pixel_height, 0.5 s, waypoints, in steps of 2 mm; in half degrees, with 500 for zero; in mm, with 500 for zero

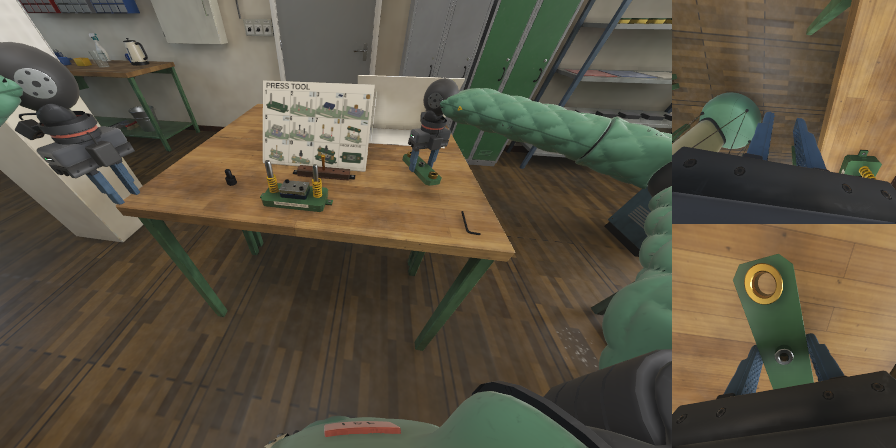R 287 377 682, 0 100 0, 97 0 22, 54. L -452 282 393, 0 100 0, 30 0 95, 26. Camera 1313, 0 69 73, 100 0 0

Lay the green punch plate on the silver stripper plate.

R364153496500437501490 L123193515
